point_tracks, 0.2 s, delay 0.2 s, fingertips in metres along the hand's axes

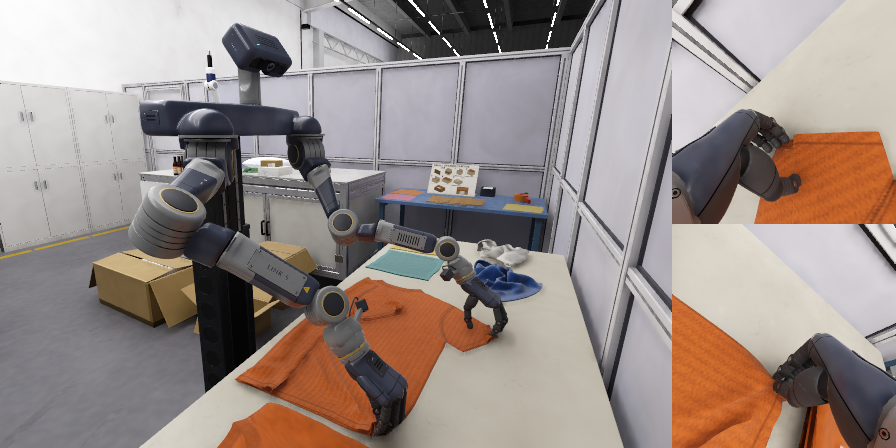R 89 359 659, -1 97 25, 89 12 -44, 0, tips 16 41 124, 21 53 126, 4 48 126, -13 47 122, -27 49 110. L 404 286 989, 1 97 25, -86 -12 50, 46, tips 15 -16 124, 21 -77 126, 4 -78 126, -12 -78 122, -27 -80 109. Base. Camera 1346, 1 -97 -25
0: (385.9, 361.2, 0.628)
1: (378.1, 416.0, 0.663)
2: (388.4, 419.9, 0.654)
3 thumb: (0.016, 0.041, 0.124)
4 index: (0.021, 0.053, 0.126)
5 middle: (0.004, 0.048, 0.126)
6 ring: (-0.013, 0.047, 0.122)
7 little: (-0.027, 0.049, 0.110)
10: (485.3, 286.2, 0.959)
11: (468.7, 323.3, 1.006)
12: (494.2, 329.6, 0.972)
13 thumb: (0.015, -0.016, 0.124)
14 index: (0.021, -0.077, 0.126)
15 middle: (0.004, -0.078, 0.126)
16 ring: (-0.012, -0.078, 0.122)
17 little: (-0.027, -0.080, 0.109)
base: (0.000, 0.000, 0.000)

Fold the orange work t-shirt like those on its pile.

3 thumb: (0.021, 0.077, 0.103)
4 index: (0.019, 0.028, 0.114)
5 middle: (0.005, 0.037, 0.119)
10: (484.7, 289.6, 0.962)
11: (468.3, 326.6, 1.008)
12: (493.7, 332.9, 0.975)
13 thumb: (0.014, -0.016, 0.124)
14 index: (0.022, -0.078, 0.126)
16 ring: (-0.012, -0.078, 0.121)
